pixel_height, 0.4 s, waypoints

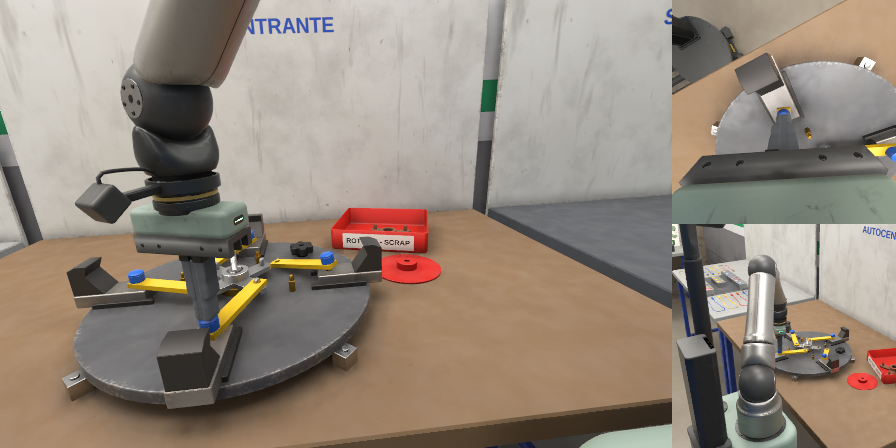R -157 197 331, 0 100 0, -97 0 24, 0. Camera 287, -1 30 95, 100 5 0

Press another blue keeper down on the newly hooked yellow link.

R239272114495466500538
